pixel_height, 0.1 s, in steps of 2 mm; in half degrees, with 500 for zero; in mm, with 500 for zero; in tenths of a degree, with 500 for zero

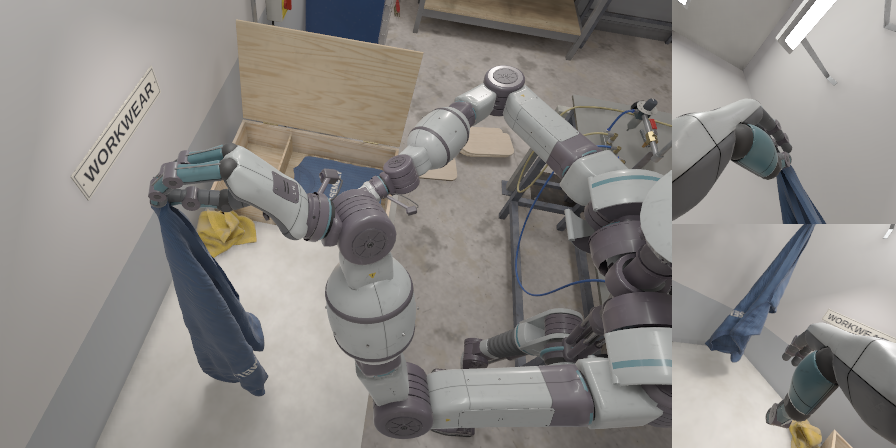R 45 969 600, -50 82 -27, -74 -57 -37, 89, tips 21 3 154, 30 113 155, 6 113 155. L -180 430 315, -96 26 -7, 26 97 2, 0, tips 23 -53 151, 31 -72 154, 6 -70 153. Base. Camera 2146, 5 84 54, 100 -6 0

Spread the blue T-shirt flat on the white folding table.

R329232588500500500501t500500500i500500500m500500500 L167191858500491500500t503474487i497522491m501507497 B500500500
